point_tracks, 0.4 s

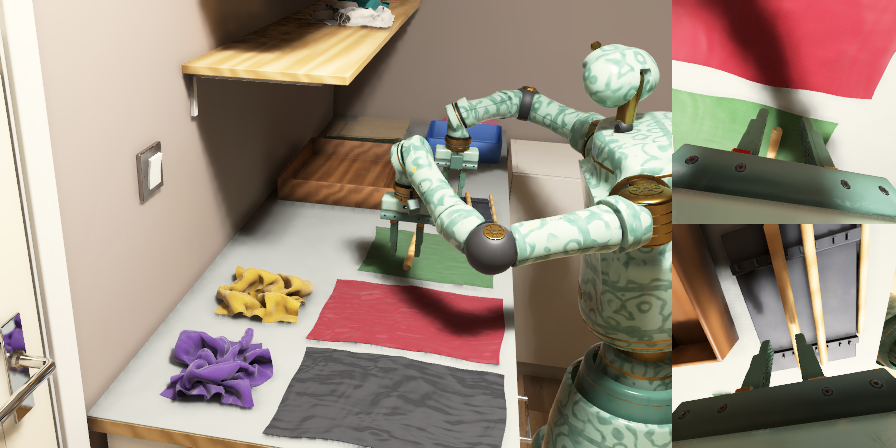R 310 -87 1934, -4 92 40, 99 9 -9, 29. L 151 54 1566, -3 92 39, -97 -11 20, 40. Base. Camera 740, 3 -92 -39
0: (456.2, 147.3, 1.886)
1: (442.0, 189.6, 1.936)
2: (460.5, 191.2, 1.931)
10: (408.3, 196.4, 1.519)
11: (391.0, 246.5, 1.572)
12: (418.5, 249.9, 1.560)
base: (0.000, 0.000, 0.000)

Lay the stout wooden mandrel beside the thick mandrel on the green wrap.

0: (460.2, 150.7, 1.912)
1: (446.2, 192.3, 1.962)
2: (464.5, 193.8, 1.958)
